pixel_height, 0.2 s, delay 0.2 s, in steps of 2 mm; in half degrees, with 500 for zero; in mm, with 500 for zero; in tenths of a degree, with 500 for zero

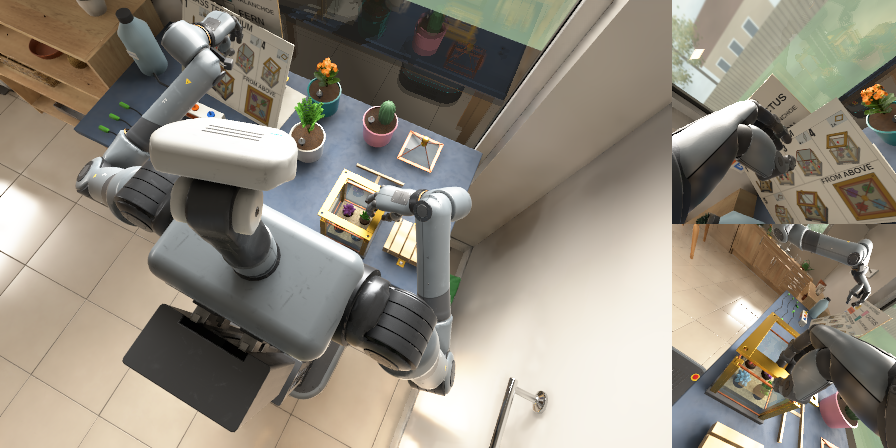R 139 878 348, -12 99 8, -89 -14 44, 15, tips 17 32 123, 25 64 125, 6 63 125, -14 43 57. L -255 752 784, 2 94 35, -33 34 -88, 18, tips 16 -30 123, 25 -64 124, 6 -64 125, -13 -40 66. Base. Camera 1924, 3 94 34, 100 -3 0

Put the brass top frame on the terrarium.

R377215515502500508486t504524491i499483494m500485492r500500500 L232044586500500500501t500501500i500499501m500500500r500500500 B500500500
